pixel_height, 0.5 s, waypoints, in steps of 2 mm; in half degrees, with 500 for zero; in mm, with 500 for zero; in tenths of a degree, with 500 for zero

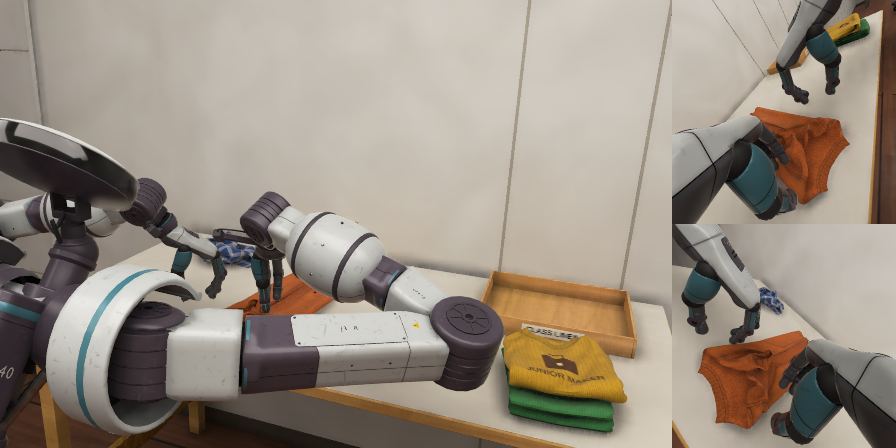R -138 567 1252, 1 100 0, 5 0 100, 40, tips 21 28 153, 30 88 155, 6 88 154. L -310 586 1323, -3 100 -1, -88 -3 -47, 40, tips 21 -28 153, 30 -88 155, 5 -88 154. Base. Camera 1487, 1 30 96, 100 -3 0

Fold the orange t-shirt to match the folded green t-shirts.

R252328426494510501501t500500500i500500500m500500500 L201312426500487501501t500500500i500500500m500500500 B500500500
